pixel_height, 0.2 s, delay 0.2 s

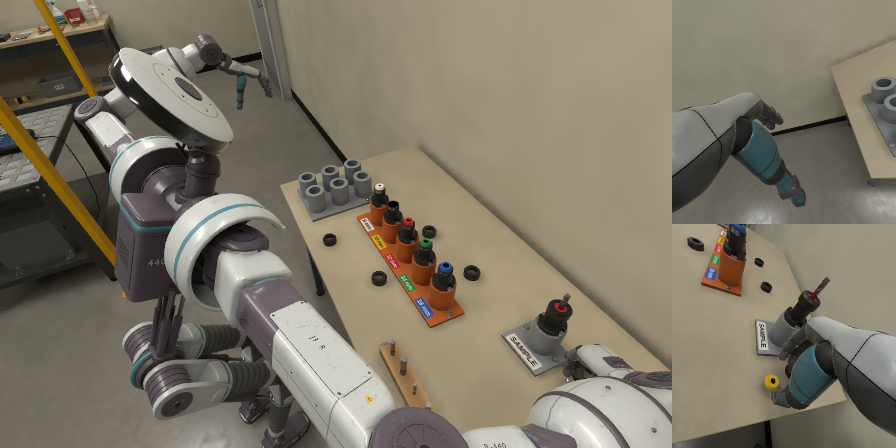R 448 836 326, 0 100 0, 15 0 99, 52, tips 22 22 153, 34 94 154, 9 94 155. L -395 586 1424, 0 100 0, -75 0 -66, 119, tips 22 14 152, 30 -130 154, 6 -130 154. Camera 916, -7 68 73, 99 10 0

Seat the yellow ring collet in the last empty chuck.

R573393044500500500489t500506500i500496500m500495500 L254098330
